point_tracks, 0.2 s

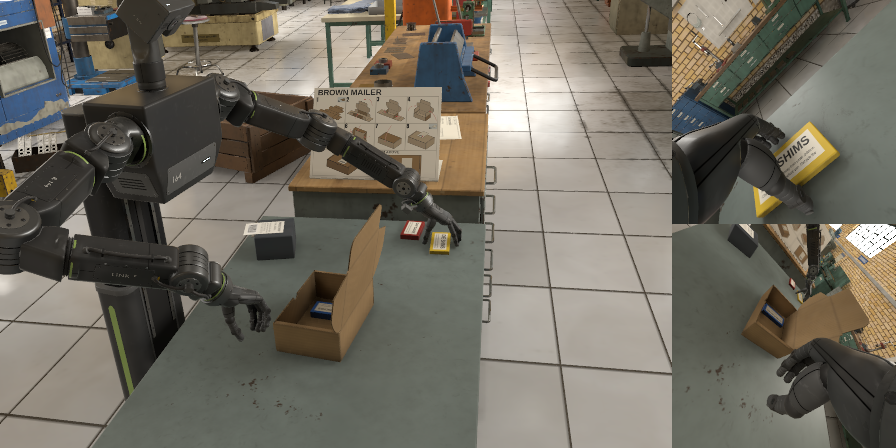R -172 206 1287, 19 93 32, 61 -37 70, 25, tips 12 20 105, 18 58 105, 3 58 105, -11 58 102, -23 60 92. L 302 51 1914, 6 90 44, -98 -4 22, 79, tips 12 7 104, 18 -85 105, 3 -85 105, -10 -85 103, -23 -85 88. Base. Camera 900, -6 -90 -43
0: (231.4, 273.6, 1.249)
1: (238.2, 335.0, 1.272)
2: (254.5, 323.8, 1.303)
3: (0.012, 0.020, 0.105)
4: (0.018, 0.058, 0.105)
5: (0.003, 0.058, 0.105)
6: (-0.011, 0.058, 0.102)
7: (-0.023, 0.060, 0.092)
10: (440.0, 202.7, 1.861)
11: (422.5, 239.9, 1.925)
12: (457.2, 241.4, 1.903)
13: (0.012, 0.007, 0.104)
14: (0.018, -0.085, 0.105)
15: (0.003, -0.085, 0.105)
16: (-0.010, -0.085, 0.103)
17: (-0.023, -0.085, 0.088)
base: (0.000, 0.000, 0.000)

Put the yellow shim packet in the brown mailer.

0: (231.5, 273.6, 1.249)
1: (238.3, 335.0, 1.272)
2: (254.7, 323.8, 1.303)
3: (0.013, 0.020, 0.105)
5: (0.003, 0.059, 0.105)
7: (-0.023, 0.059, 0.092)
10: (440.1, 202.6, 1.861)
11: (423.2, 239.8, 1.924)
12: (456.9, 241.2, 1.903)
13: (0.012, 0.004, 0.104)
14: (0.018, -0.083, 0.105)
15: (0.003, -0.083, 0.105)
16: (-0.010, -0.084, 0.103)
17: (-0.023, -0.083, 0.089)
